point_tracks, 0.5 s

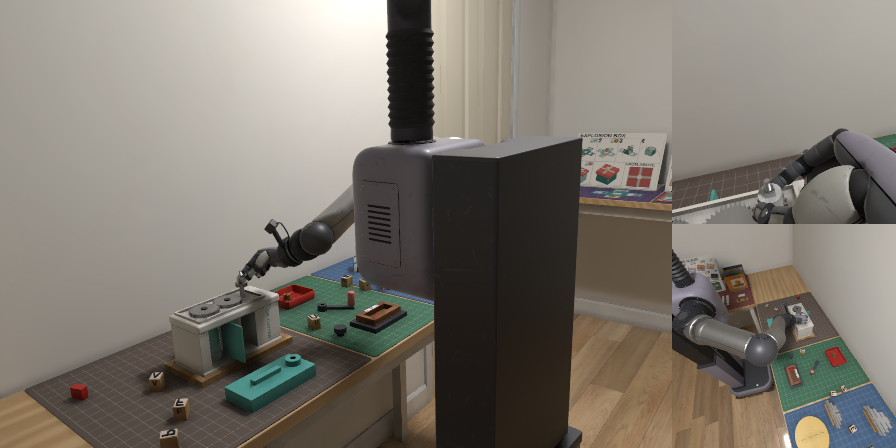R -206 118 1209, -75 66 -8, -28 -20 94, 7, tips 13 25 104, 13 51 105, 5 38 53, -9 36 47. Base. Camera 552, -5 -97 -23
0: (282.5, 240.3, 1.219)
1: (242.2, 278.2, 1.196)
2: (240.7, 274.7, 1.221)
3: (0.013, 0.025, 0.104)
4: (0.013, 0.051, 0.105)
5: (0.005, 0.038, 0.053)
6: (-0.009, 0.036, 0.047)
base: (0.000, 0.000, 0.000)

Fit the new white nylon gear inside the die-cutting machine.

0: (282.9, 247.1, 1.223)
1: (242.6, 284.5, 1.203)
2: (241.5, 281.8, 1.222)
3: (0.014, 0.039, 0.100)
4: (0.015, 0.037, 0.101)
6: (-0.008, 0.036, 0.047)
